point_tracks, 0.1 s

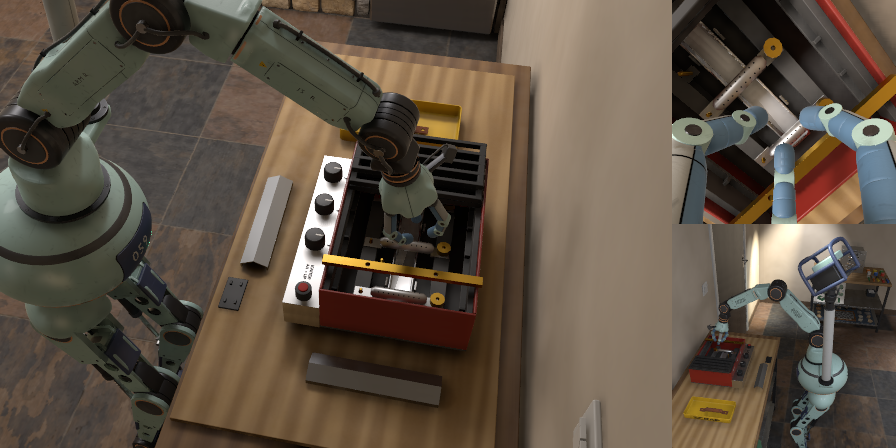R 139 6 1185, 26 56 78, 11 79 -60, 30, tips 0 -23 147, 20 11 147, -20 12 147. Base. Camera 1954, 0 -63 -77
0: (404.5, 183.5, 1.091)
1: (414.7, 215.1, 1.201)
2: (420.0, 238.9, 1.170)
3: (0.000, -0.023, 0.147)
4: (0.020, 0.011, 0.147)
5: (-0.020, 0.012, 0.147)
base: (0.000, 0.000, 0.000)

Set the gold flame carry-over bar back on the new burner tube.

0: (395.9, 193.0, 1.075)
1: (400.7, 226.7, 1.185)
2: (401.5, 251.4, 1.154)
4: (0.020, 0.012, 0.147)
5: (-0.019, 0.012, 0.147)
